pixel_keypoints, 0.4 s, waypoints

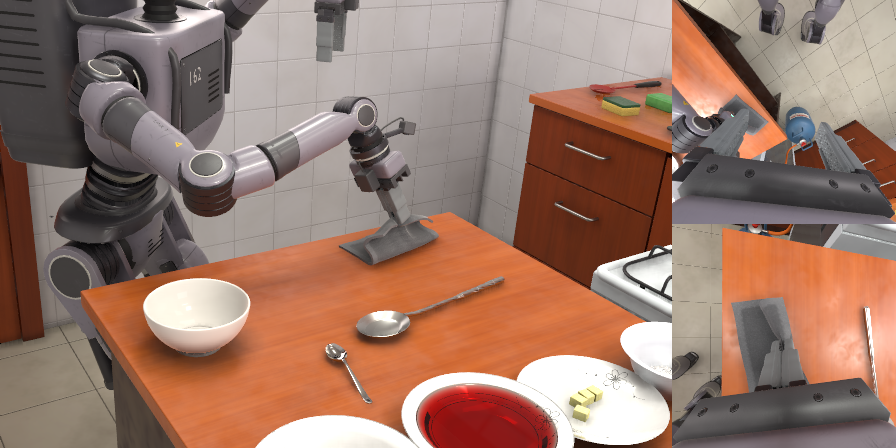R 115 -18 1502, 40 82 42, 66 6 -75, 5. L -10 -331 1562, -5 91 40, 22 -38 90, 94. Camera 650, 5 -91 -40

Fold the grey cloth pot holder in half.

R515422536537504532556500520 L497145500
